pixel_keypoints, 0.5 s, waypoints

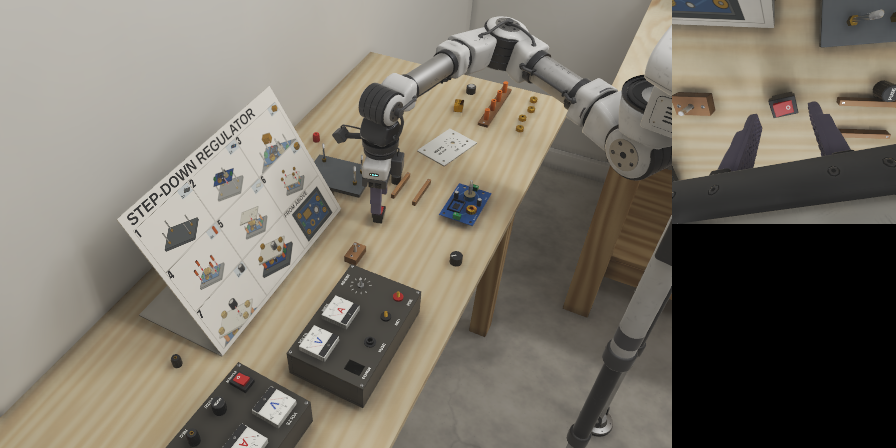R 88 -53 1303, 3 72 69, 25 -68 69, 52. Base. Camera 930, -4 -72 -70

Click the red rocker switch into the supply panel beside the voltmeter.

R542408517538493516545459515 B500500500
